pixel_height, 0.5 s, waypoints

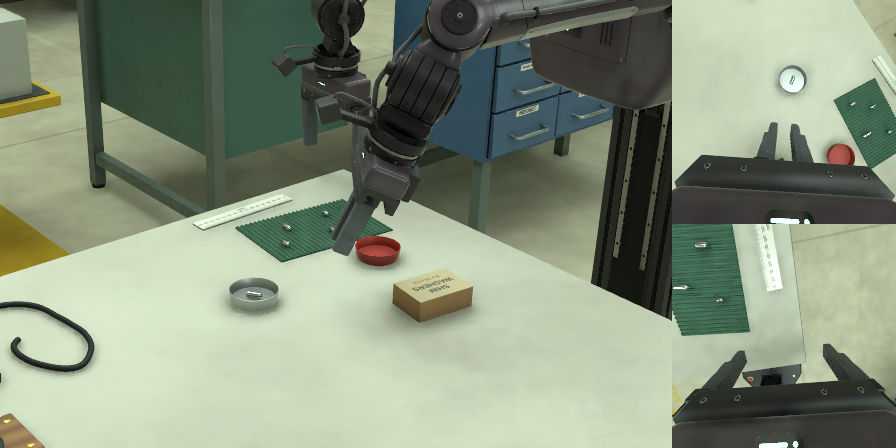R 12 614 1553, 0 100 0, -59 0 80, 110. L 23 576 1176, -39 92 4, -4 -6 100, 18. Camera 670, 1 43 90, 100 -2 0

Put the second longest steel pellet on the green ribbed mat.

R333149056 L275262058496533525500
